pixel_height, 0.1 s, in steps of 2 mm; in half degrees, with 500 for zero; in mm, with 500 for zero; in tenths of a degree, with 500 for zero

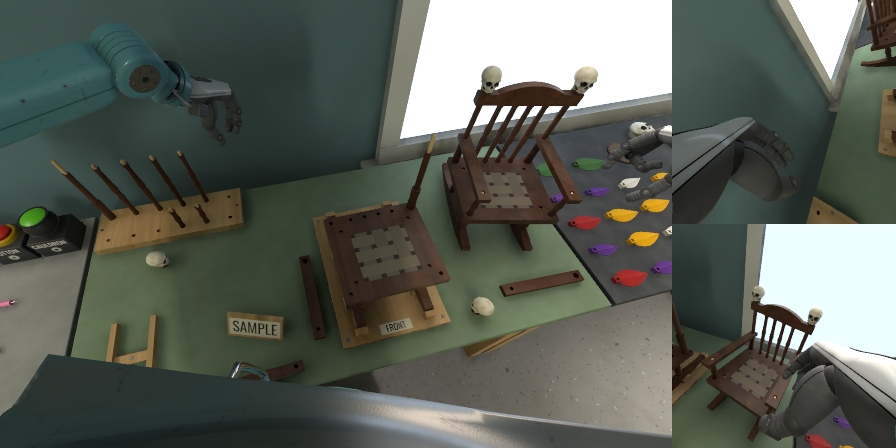R 497 411 364, -42 90 -4, -7 1 100, 39, tips 15 9 124, 15 84 125, 6 44 75. L -217 420 492, 0 100 0, -35 0 -94, 22, tips 15 -28 125, 24 -65 126, 7 -65 125. Base. Camera 1459, 0 84 55, 100 0 0

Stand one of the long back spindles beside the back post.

R621178524500500500501t500500500i500499500m500500500 L203133514500497500501t500500500i500500500m500500500 B500500500
